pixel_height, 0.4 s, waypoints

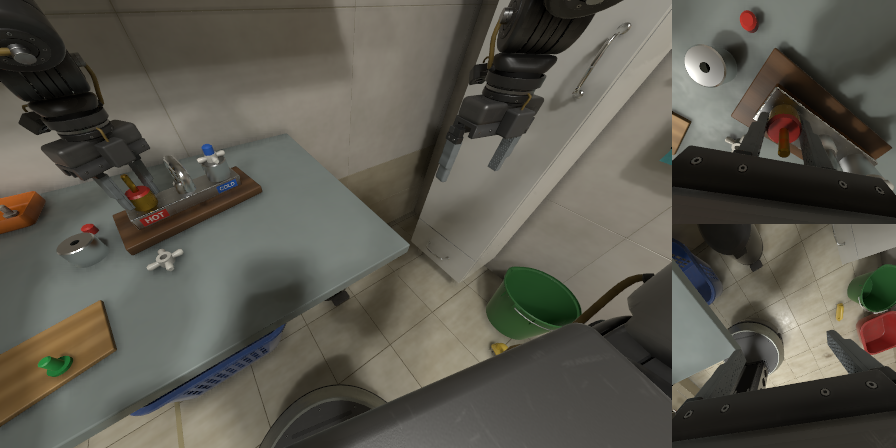R 251 225 367, 0 100 0, 95 0 31, 110. L -379 269 342, 0 100 0, 36 0 93, 41. Base. Head -18 45. Camera 344, 0 71 70, 100 0 0

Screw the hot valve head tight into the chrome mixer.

R469167118 L138194075500469500510 B500500500
